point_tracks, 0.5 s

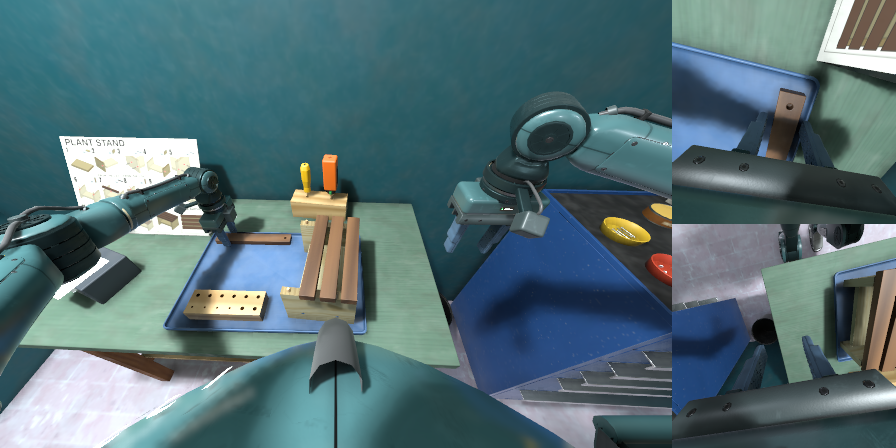R 236 37 402, -1 70 71, -100 -2 0, 50. L -336 38 708, 1 71 71, 3 -71 71, 46. Base. Head 0 45. Camera 556, 0 -71 -71
0: (502.3, 189.5, 0.317)
1: (485.9, 244.1, 0.402)
2: (446.7, 243.4, 0.402)
10: (213.9, 206.3, 0.623)
11: (232.4, 227.6, 0.731)
12: (224.9, 243.1, 0.685)
base: (0.000, 0.000, 0.000)
head: (-0.001, 0.787)

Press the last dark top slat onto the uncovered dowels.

0: (502.1, 189.7, 0.317)
1: (485.7, 244.2, 0.402)
2: (446.6, 243.5, 0.402)
10: (214.2, 206.5, 0.624)
11: (230.1, 232.9, 0.716)
12: (227.6, 237.9, 0.701)
